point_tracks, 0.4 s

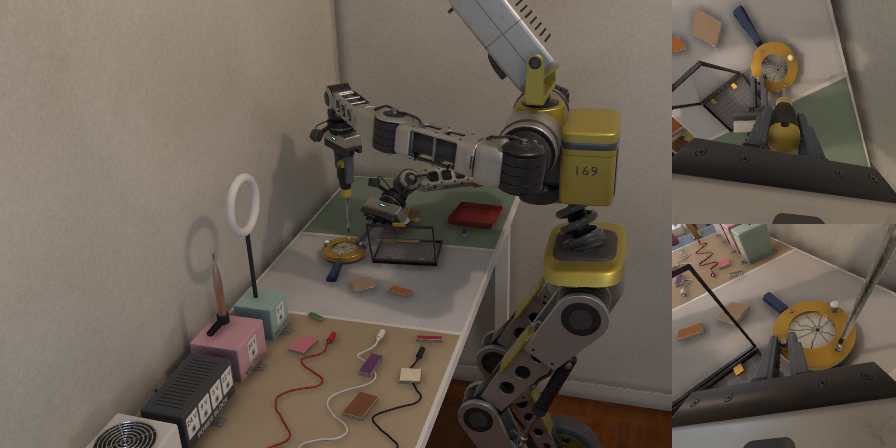R 70 46 2055, -57 75 -33, -71 -25 65, 13. L 23 -122 2038, 7 90 42, -49 -33 81, 33. Base. Camera 949, -8 -90 -42
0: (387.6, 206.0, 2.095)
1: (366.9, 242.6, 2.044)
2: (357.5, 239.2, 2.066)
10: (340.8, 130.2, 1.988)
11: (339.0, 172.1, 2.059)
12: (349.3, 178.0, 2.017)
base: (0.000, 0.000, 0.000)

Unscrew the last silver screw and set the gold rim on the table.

0: (387.8, 208.0, 2.097)
1: (365.7, 244.5, 2.052)
2: (360.0, 242.4, 2.065)
10: (338.4, 126.3, 1.967)
11: (343.0, 170.2, 2.026)
12: (340.7, 173.1, 2.009)
